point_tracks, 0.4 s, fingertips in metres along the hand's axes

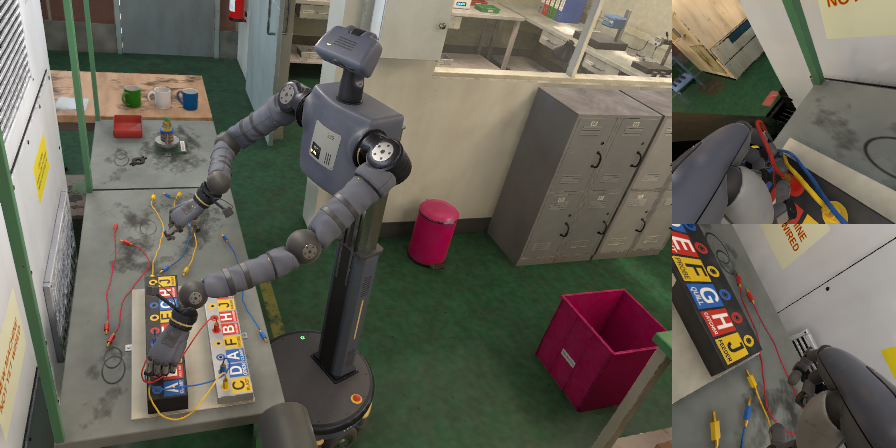R -490 43 1770, -31 69 66, -75 25 -62, 29, tips 16 16 108, 16 77 108, 6 44 74, -10 40 66, -22 39 60. L -458 374 1431, -30 76 57, 27 -51 82, 0, tips 16 -36 105, 20 -55 106, 7 -44 68, -10 -41 61, -22 -40 55. Base. Camera 1237, 14 -82 -55
0: (185.6, 210.1, 1.691)
1: (187.5, 234.6, 1.785)
2: (173.2, 238.7, 1.754)
3 thumb: (0.016, 0.016, 0.108)
4 index: (0.016, 0.077, 0.108)
5 middle: (0.006, 0.044, 0.074)
6 ring: (-0.010, 0.040, 0.066)
7 little: (-0.022, 0.039, 0.060)
10: (162.0, 338.8, 1.362)
11: (158.4, 366.1, 1.439)
12: (154.3, 371.8, 1.423)
13 thumb: (0.016, -0.036, 0.105)
14 index: (0.020, -0.055, 0.106)
15 middle: (0.007, -0.044, 0.068)
16 ring: (-0.010, -0.041, 0.061)
17 little: (-0.022, -0.040, 0.055)
base: (0.000, 0.000, 0.000)

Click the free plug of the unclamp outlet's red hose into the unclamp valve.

0: (199.3, 208.6, 1.752)
1: (194.0, 235.0, 1.831)
2: (183.7, 237.0, 1.803)
3 thumb: (0.016, 0.022, 0.106)
4 index: (0.017, 0.071, 0.106)
5 middle: (0.006, 0.044, 0.073)
7 little: (-0.021, 0.039, 0.059)
10: (162.6, 338.2, 1.362)
11: (161.0, 362.1, 1.449)
12: (151.8, 374.7, 1.412)
13 thumb: (0.016, -0.019, 0.106)
14 index: (0.016, -0.074, 0.107)
15 middle: (0.006, -0.044, 0.074)
16 ring: (-0.010, -0.041, 0.064)
17 little: (-0.022, -0.040, 0.058)
